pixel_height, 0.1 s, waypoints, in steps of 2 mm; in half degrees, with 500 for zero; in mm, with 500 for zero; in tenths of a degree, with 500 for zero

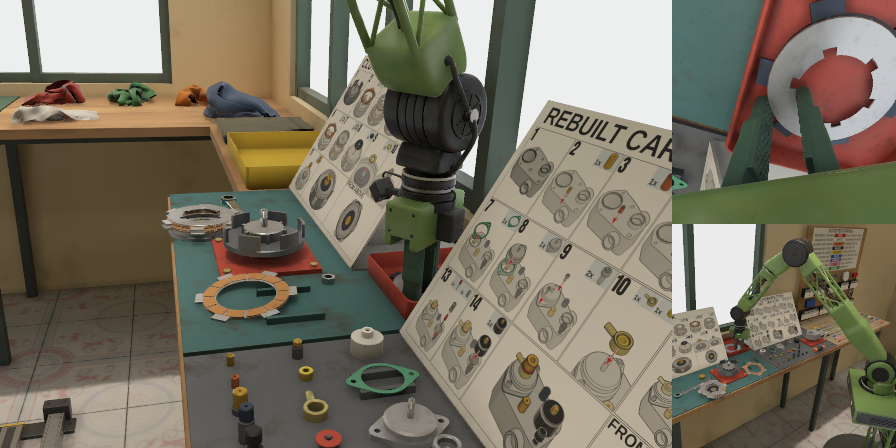R 116 345 703, 0 100 0, 61 0 80, 23. Base. Camera 1154, 1 33 94, 100 -4 0

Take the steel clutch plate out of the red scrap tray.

R417287414500501500477 B500500500
